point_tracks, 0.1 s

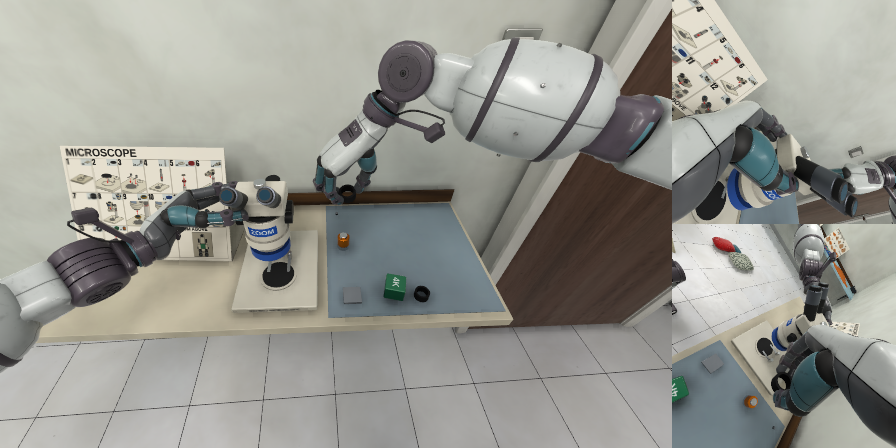R 25 -72 611, 6 49 87, -94 31 -11, 27, tips 21 34 153, 34 81 155, 9 80 154. L -194 -39 568, 98 -14 16, 21 56 -80, 75, tips 20 -19 156, 32 -110 157, 9 -118 154. Base. Head -3 43. Camera 1353, 0 -74 -68
0: (344.8, 148.8, 0.506)
1: (356.8, 185.8, 0.613)
2: (336.3, 192.3, 0.608)
3: (0.021, 0.034, 0.153)
4: (0.034, 0.081, 0.155)
5: (0.009, 0.080, 0.154)
10: (171.9, 211.8, 0.549)
11: (234.9, 216.5, 0.529)
12: (238.1, 192.1, 0.606)
13: (0.020, -0.019, 0.156)
14: (0.032, -0.110, 0.157)
15: (0.009, -0.118, 0.154)
base: (0.000, 0.000, 0.000)
head: (-0.053, 0.746)

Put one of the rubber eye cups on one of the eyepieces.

0: (348.8, 145.1, 0.448)
1: (357.3, 183.8, 0.558)
2: (342.2, 190.0, 0.554)
3: (0.023, 0.050, 0.149)
4: (0.032, 0.073, 0.152)
5: (0.009, 0.073, 0.152)
10: (172.2, 211.5, 0.551)
11: (235.5, 213.8, 0.538)
12: (237.8, 193.5, 0.603)
13: (0.020, -0.036, 0.155)
14: (0.032, -0.100, 0.158)
head: (-0.050, 0.747)
